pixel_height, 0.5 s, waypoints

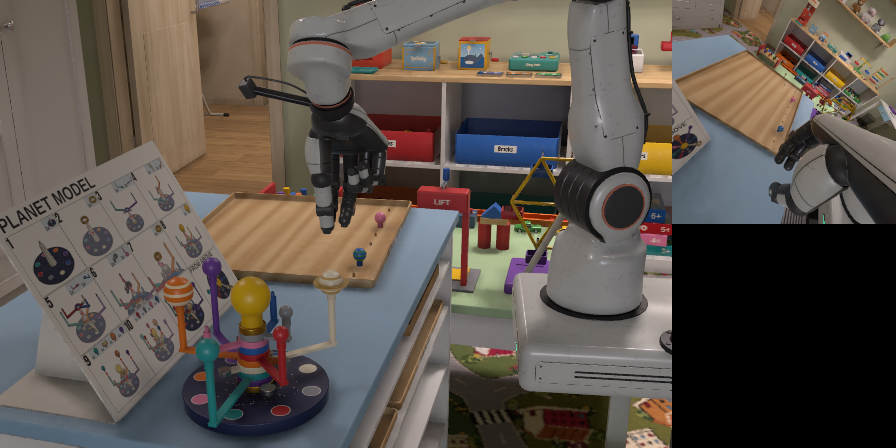R -15 424 1242, -3 99 -12, 29 13 95, 31, tips 21 40 177, 34 92 178, 9 92 178, -14 57 94, -30 56 84. Base. Camera 590, -1 33 94, 100 2 0

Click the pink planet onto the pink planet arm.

R357196137508484498501t500500500i500499500r500500500l500500500
